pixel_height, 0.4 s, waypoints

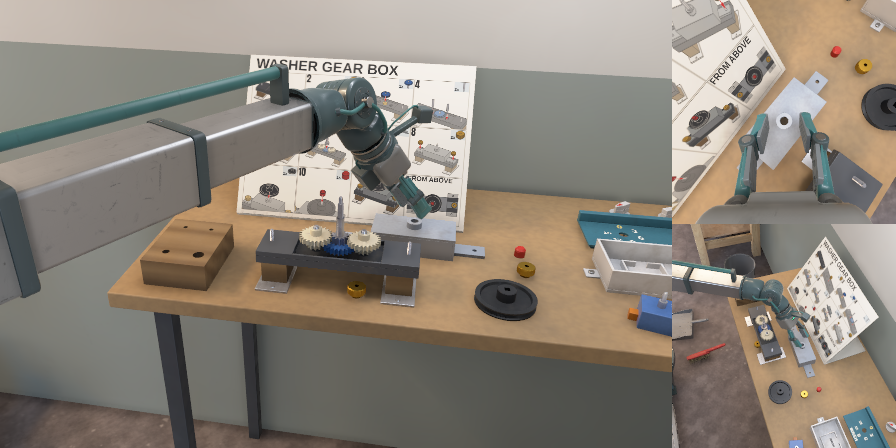R 134 420 866, 52 80 30, 50 0 -86, 40. Camera 507, 1 47 88, 100 -2 0

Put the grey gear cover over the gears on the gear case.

R413215059500501501500
